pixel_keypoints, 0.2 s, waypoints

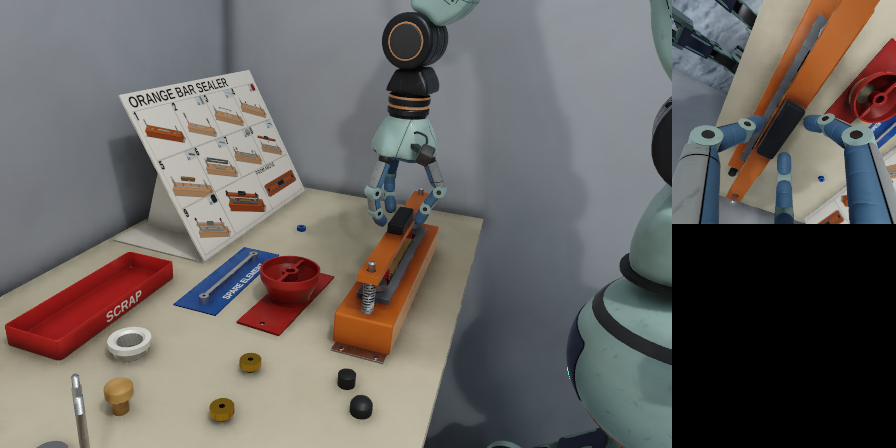R 94 -19 850, -6 92 38, -94 -18 29, 52, tips 0 -34 147, 30 17 147, -29 17 147. Base. Camera 437, 7 -92 -38

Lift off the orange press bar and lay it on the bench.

R566390511583508511535496511t500499500i500500500m500500500 B500500500
